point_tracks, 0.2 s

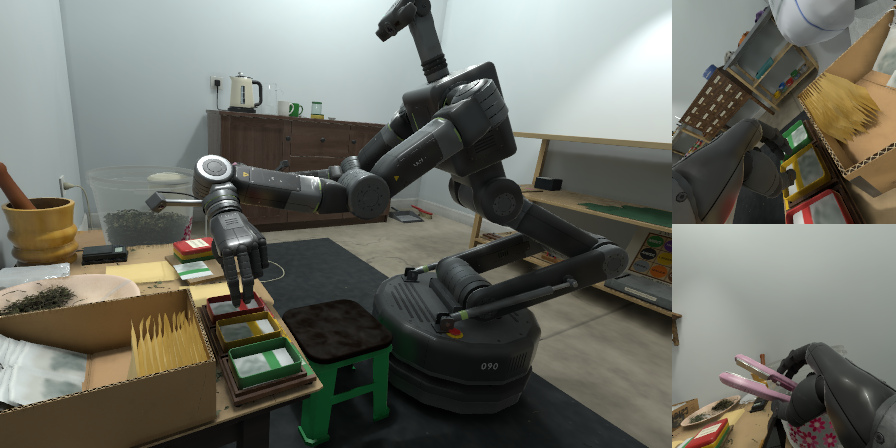R -344 -144 1190, -24 48 -84, -74 -65 -15, 35, tips 12 21 124, 24 71 125, 6 70 125, -10 41 61, -22 40 55. L -161 117 592, 14 98 13, -50 -4 86, 20, tips 15 -30 124, 24 -64 125, 6 -64 125, -10 -40 66, -22 -39 59. Base. Camera 379, 8 -96 -28
0: (247.5, 167.1, 1.291)
1: (237.7, 185.1, 1.194)
2: (224.7, 174.0, 1.185)
3: (0.012, 0.021, 0.124)
4: (0.024, 0.071, 0.125)
5: (0.006, 0.070, 0.125)
6: (-0.010, 0.041, 0.061)
7: (-0.022, 0.040, 0.055)
10: (224.1, 222.5, 0.577)
11: (234.1, 291.4, 0.609)
12: (240.5, 296.5, 0.575)
13: (0.015, -0.030, 0.124)
14: (0.024, -0.064, 0.125)
15: (0.006, -0.064, 0.125)
16: (-0.010, -0.040, 0.066)
17: (-0.022, -0.039, 0.059)
base: (0.000, 0.000, 0.000)

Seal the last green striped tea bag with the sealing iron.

0: (247.6, 167.1, 1.291)
1: (236.0, 183.5, 1.193)
2: (226.6, 175.5, 1.187)
3: (0.013, 0.026, 0.124)
4: (0.024, 0.070, 0.125)
7: (-0.021, 0.040, 0.055)
10: (223.6, 208.1, 0.576)
11: (233.5, 277.3, 0.612)
12: (239.0, 282.4, 0.575)
13: (0.015, -0.027, 0.124)
14: (0.024, -0.066, 0.125)
15: (0.006, -0.066, 0.125)
16: (-0.010, -0.040, 0.065)
17: (-0.021, -0.039, 0.059)
